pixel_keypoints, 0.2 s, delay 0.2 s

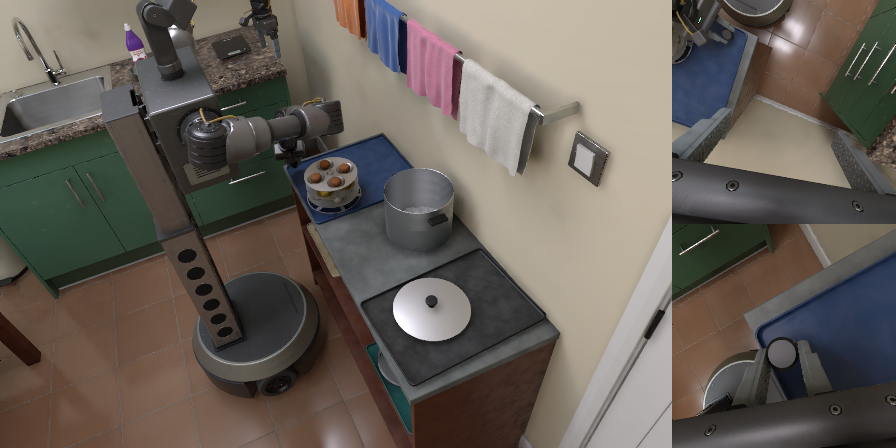R -164 -239 1901, 7 35 93, 99 -16 -2, 31. L -242 -643 1806, 12 71 69, -53 -54 65, 110. Base. Camera 1184, -12 -71 -69

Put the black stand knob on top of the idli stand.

R457364444461389447466388447 L427190500 B500500500
